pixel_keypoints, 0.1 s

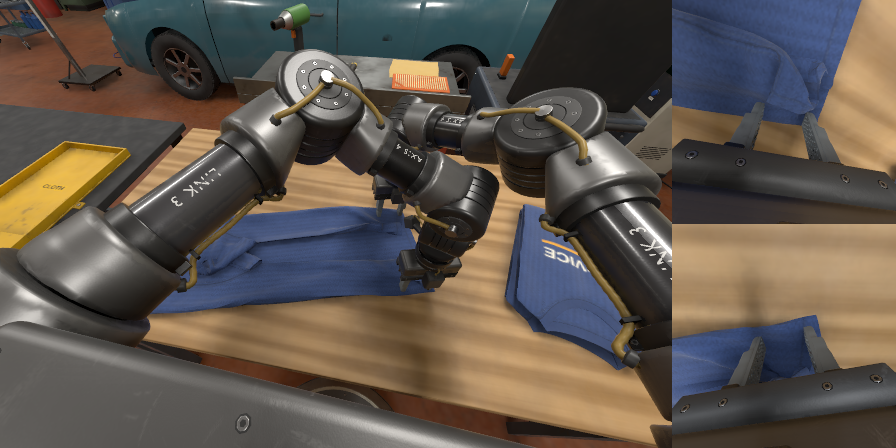R 152 -36 723, 0 62 78, 100 -6 5, 49. L 184 140 584, 0 62 78, 100 -6 5, 49. Base. Head 12 52. Camera 562, 0 -62 -78

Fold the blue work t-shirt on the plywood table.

R560434505 L592549505 B500500500 E500500
